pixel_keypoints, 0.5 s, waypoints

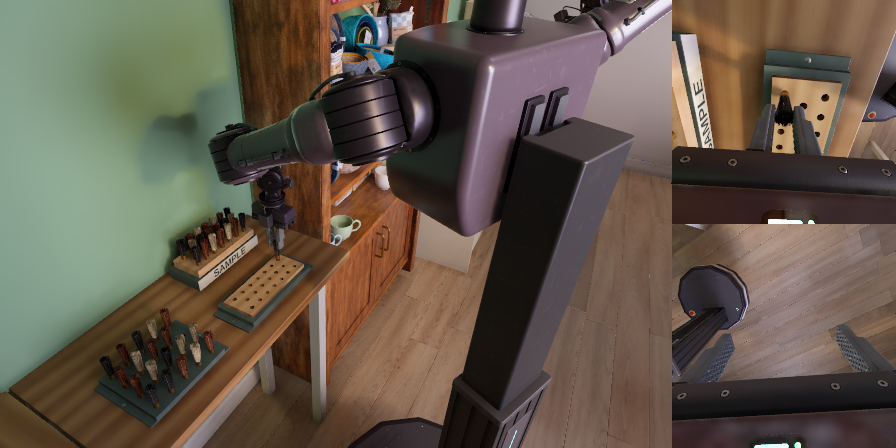R 607 -359 1155, -1 83 56, 79 -34 51, 110. L -166 51 1252, -1 83 56, 87 29 -40, 18. Base. Camera 839, 1 -83 -56

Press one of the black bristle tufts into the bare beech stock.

R752214499 L436479508443535511437532505 B500500500
